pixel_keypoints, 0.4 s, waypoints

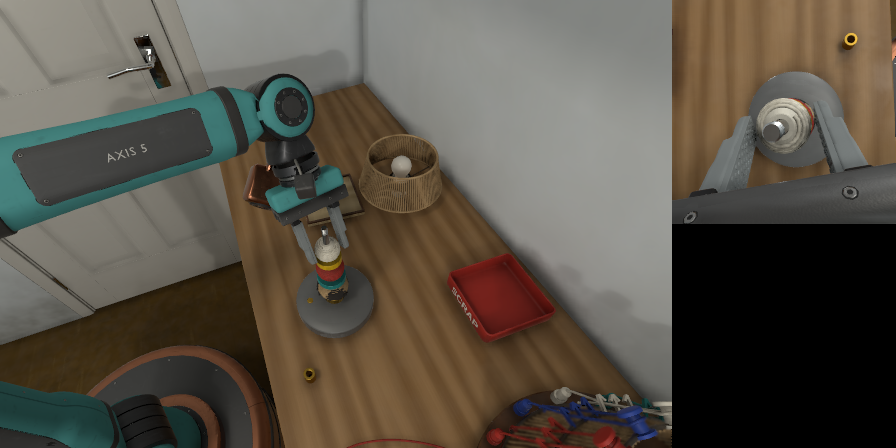R -15 38 572, 30 87 40, -86 42 -27, 48. Camera 1441, -7 -65 -76

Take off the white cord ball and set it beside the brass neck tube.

R464427488504518488474541493
